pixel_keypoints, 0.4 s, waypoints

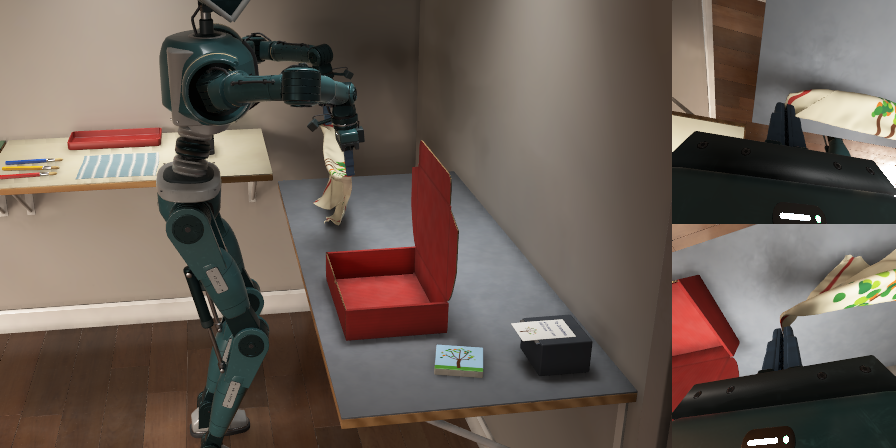R 37 -142 2405, 10 91 40, -14 -38 91, 3. L -26 -327 2860, 10 91 40, 14 38 -91, 2. Base. Camera 996, -1 -93 -38

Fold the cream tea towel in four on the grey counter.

R530393514540455516538452513 L505322512513376514512374511 B500500500
